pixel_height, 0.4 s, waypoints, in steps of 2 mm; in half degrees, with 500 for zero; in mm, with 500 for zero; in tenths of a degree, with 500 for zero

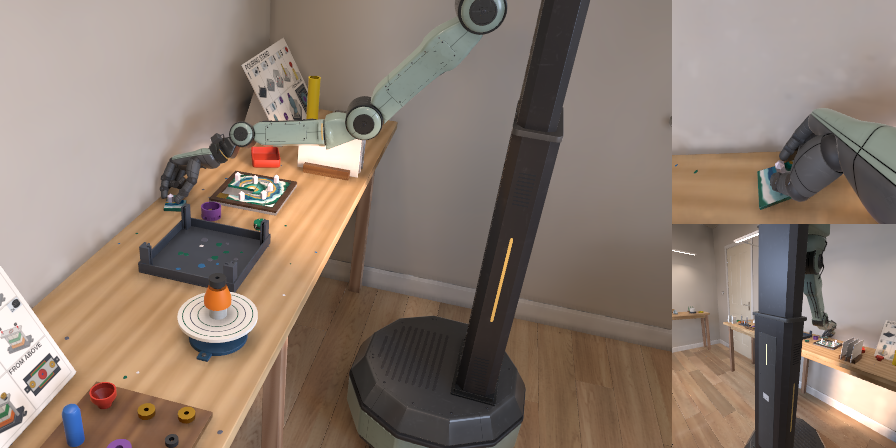R -395 852 1607, -32 74 -59, -88 0 47, 12, tips 19 34 149, 20 78 150, 8 52 90, -13 48 80. Base. Camera 1678, 4 49 87, 100 -8 0

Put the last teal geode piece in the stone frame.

R171194413500500500490t500505500i501491500m500500500r500500499 B500500499
